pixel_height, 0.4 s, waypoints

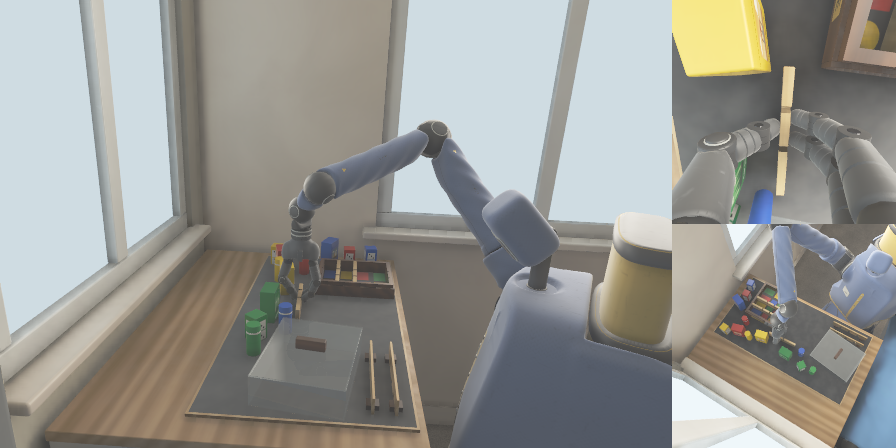R -83 622 1278, -1 100 0, 100 1 1, 9, tips 0 -15 177, 15 16 178, -15 16 178. Base. Camera 672, 1 30 95, 100 -4 0

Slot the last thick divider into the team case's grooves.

R299288064500500499491t500524487i500480491m500480491 B500500500
